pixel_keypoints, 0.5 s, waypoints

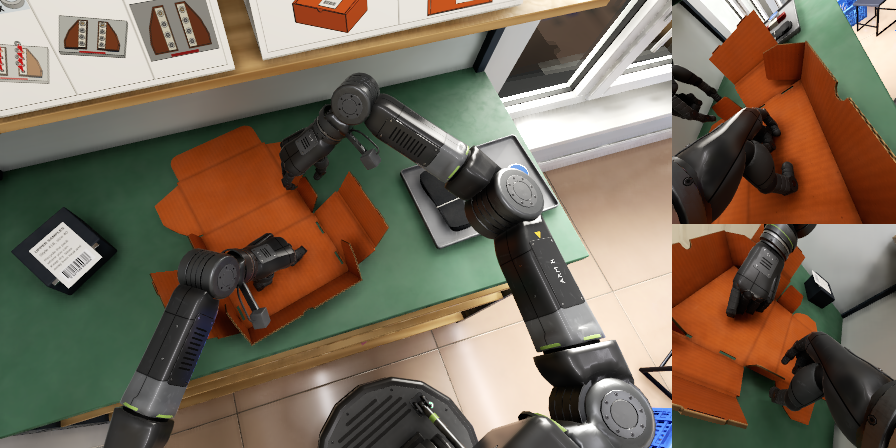R -65 -90 832, -5 34 94, -90 39 -19, 25, tips 15 19 124, 15 75 125, 6 43 74, -10 40 66, -22 39 60. L -113 101 827, -4 39 92, -76 59 -28, 27, tips 15 -18 106, 16 -77 106, 6 -44 74, -10 -40 66, -22 -40 59. Base. Camera 1652, 3 -39 -92

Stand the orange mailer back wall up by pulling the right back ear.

R462386527476433516459443517t500500500i500500500m500500501r500500500l500500500 L437549519433588514454563517t502508501i499495503m500500500r500500500l500500500 B500500500
